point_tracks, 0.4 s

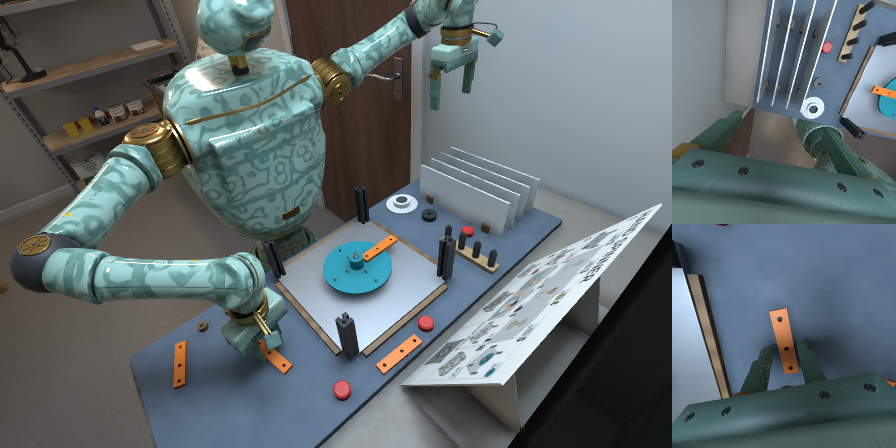R -133 245 679, 13 75 64, -63 57 -53, 36. L 282 -313 836, 13 75 65, -78 48 -40, 110. Base. Camera 1452, -13 -75 -65
0: (250.6, 311.2, 0.602)
1: (278.3, 336.2, 0.694)
2: (257.7, 357.5, 0.664)
10: (455.0, 41.1, 0.758)
11: (432.7, 104.1, 0.810)
12: (466.8, 86.3, 0.862)
base: (0.000, 0.000, 0.000)

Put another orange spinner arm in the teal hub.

0: (249.7, 315.5, 0.613)
1: (277.3, 339.7, 0.705)
2: (256.6, 360.5, 0.676)
10: (455.0, 41.2, 0.758)
11: (432.7, 104.2, 0.810)
12: (466.9, 86.4, 0.862)
